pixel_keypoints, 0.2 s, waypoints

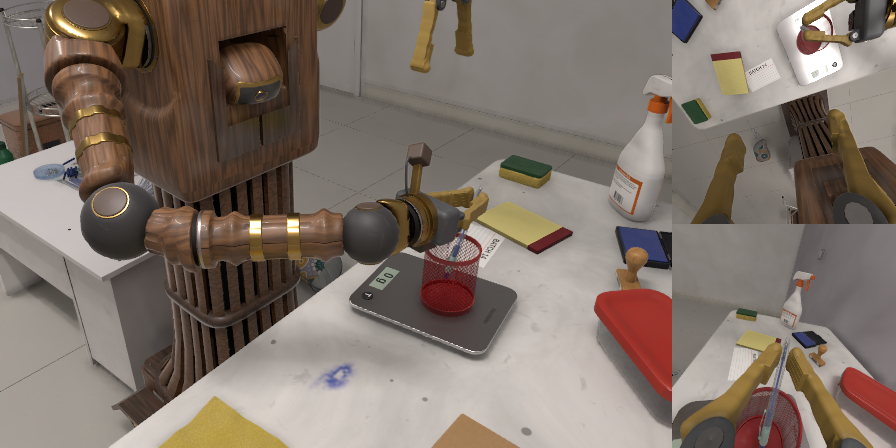R 193 -32 850, 73 -21 65, 67 39 -63, 8. L 160 -251 890, 0 85 52, -68 38 -63, 100. Camera 591, 0 -86 -52

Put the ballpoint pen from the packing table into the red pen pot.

R572531517620497513633507517 L614129500
